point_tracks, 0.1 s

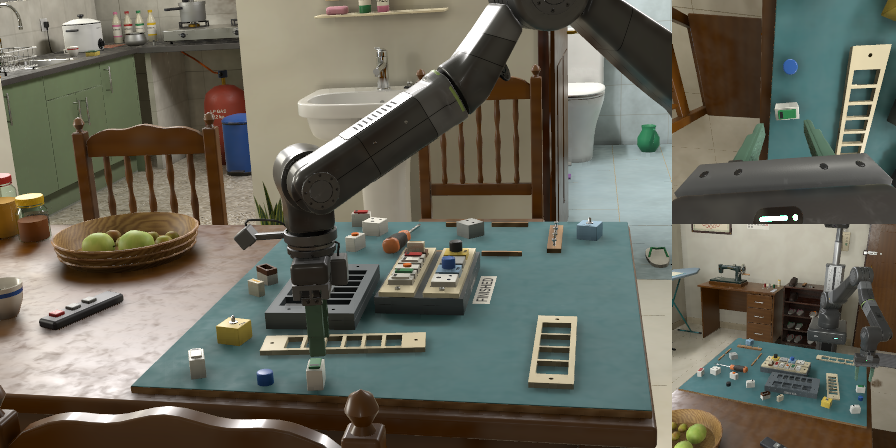R -22 153 1309, 8 96 26, 6 -26 96, 56. Base. Camera 573, -7 -96 -26
0: (311.0, 251.2, 1.278)
1: (316.1, 347.6, 1.273)
2: (320.5, 326.4, 1.346)
base: (0.000, 0.000, 0.000)

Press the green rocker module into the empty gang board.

0: (309.2, 256.2, 1.281)
1: (313.8, 352.4, 1.276)
2: (318.3, 331.0, 1.349)
